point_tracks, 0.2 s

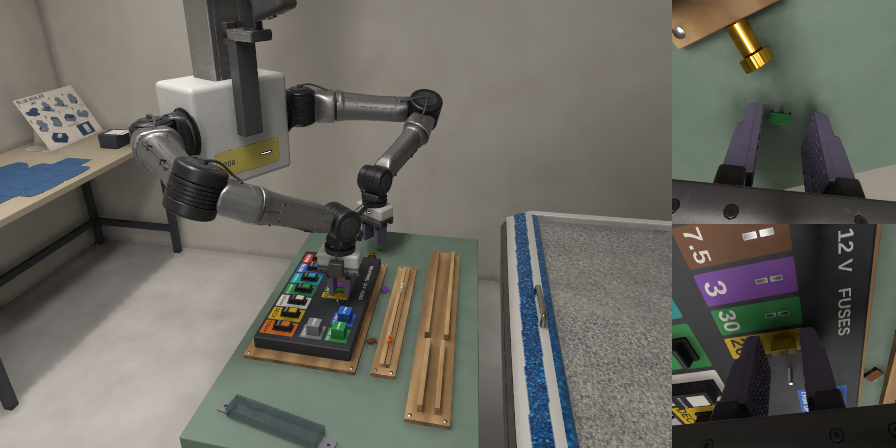R 11 150 1174, 2 90 44, 97 9 -23, 26. L 109 36 1429, 2 90 44, -68 -31 67, 33. Base. Camera 705, -2 -90 -44
0: (338.9, 242.0, 1.121)
1: (330.4, 286.0, 1.179)
2: (349.5, 288.3, 1.169)
10: (373.7, 196.9, 1.376)
11: (366.6, 232.7, 1.446)
12: (380.1, 238.7, 1.411)
base: (0.000, 0.000, 0.000)

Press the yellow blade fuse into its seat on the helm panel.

0: (338.9, 243.6, 1.123)
1: (330.4, 287.5, 1.181)
2: (349.5, 289.8, 1.171)
10: (373.7, 196.9, 1.376)
11: (366.6, 232.7, 1.446)
12: (380.0, 238.8, 1.411)
